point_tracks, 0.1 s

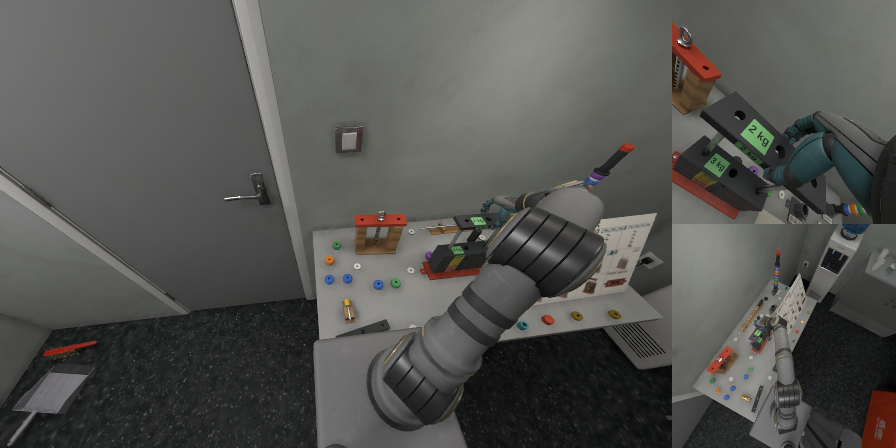R 462 -10 675, -1 65 76, -5 -76 64, 42, tips 12 17 104, 17 70 105, 4 72 105. Base. Camera 790, 0 -66 -75
0: (513.0, 189.2, 0.583)
1: (493.7, 227.5, 0.655)
2: (483.6, 212.0, 0.695)
3: (0.012, 0.017, 0.104)
4: (0.017, 0.070, 0.105)
5: (0.004, 0.072, 0.105)
base: (0.000, 0.000, 0.000)

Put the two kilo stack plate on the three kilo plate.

0: (509.3, 194.2, 0.595)
1: (489.3, 229.2, 0.672)
2: (481.9, 217.4, 0.703)
3: (0.015, 0.050, 0.092)
4: (0.017, 0.049, 0.101)
5: (0.004, 0.057, 0.102)
